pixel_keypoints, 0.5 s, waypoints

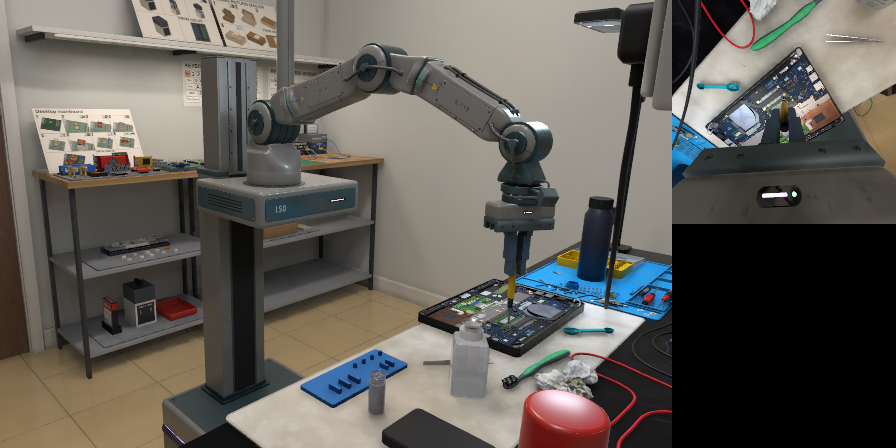R 322 79 923, -1 98 22, -98 4 -22, 10. Base. Camera 409, 2 -97 -23

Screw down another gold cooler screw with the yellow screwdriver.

R680468502680567492669564512 B500500500
